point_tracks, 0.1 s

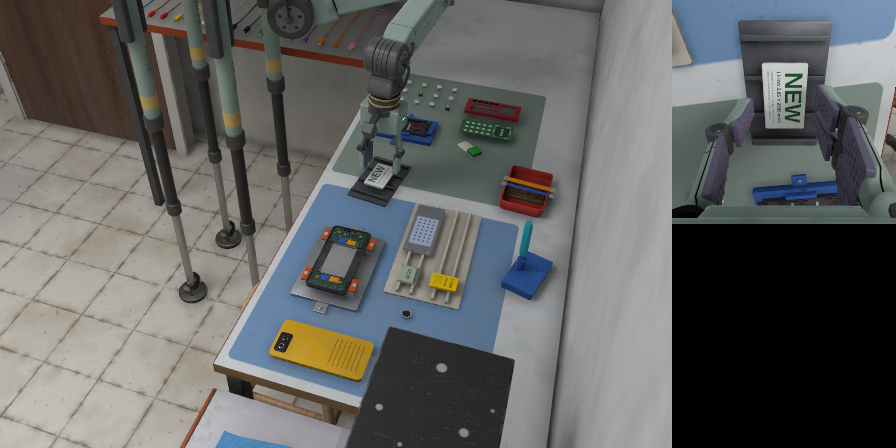R 97 -135 1407, 1 73 68, -89 -30 33, 57. Base. Camera 926, -1 -73 -69
0: (382.7, 113.1, 1.326)
1: (396.9, 165.3, 1.395)
2: (364.0, 155.5, 1.420)
base: (0.000, 0.000, 0.000)

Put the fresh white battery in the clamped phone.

0: (382.8, 113.7, 1.327)
1: (396.8, 165.8, 1.396)
2: (364.0, 156.0, 1.421)
